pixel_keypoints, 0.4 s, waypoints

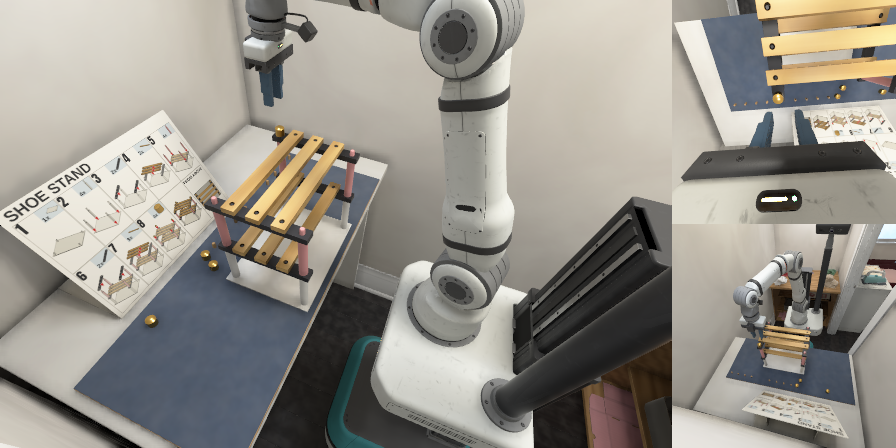R -136 -277 709, -6 67 74, -37 67 -64, 30. Base. Camera 1572, 6 -67 -74

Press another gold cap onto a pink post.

R400221407416311421403328417 B500500500
